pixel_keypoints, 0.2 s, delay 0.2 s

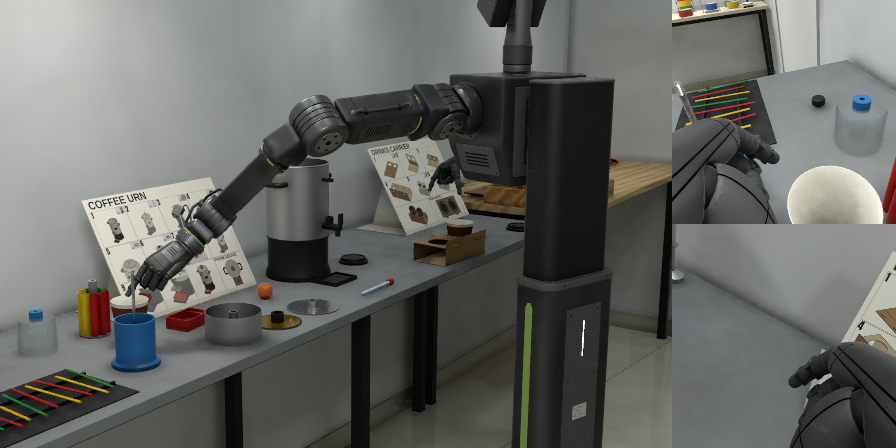R 321 -100 2827, -18 98 -6, -82 -12 56, 60, tips 12 -11 103, 13 89 103, 6 36 62, -8 33 55, -18 33 50. L -389 128 1950, -48 76 44, 50 -17 85, 61, tips 13 11 103, 13 -89 104, 5 -37 62, -8 -34 55, -18 -33 50. Base. Camera 641, 0 -98 -20

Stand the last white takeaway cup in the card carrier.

R614389500t500500500m500500500l500500499 L317547508307604507281619508t500500500i500500501m500500500l500500500 B500500500
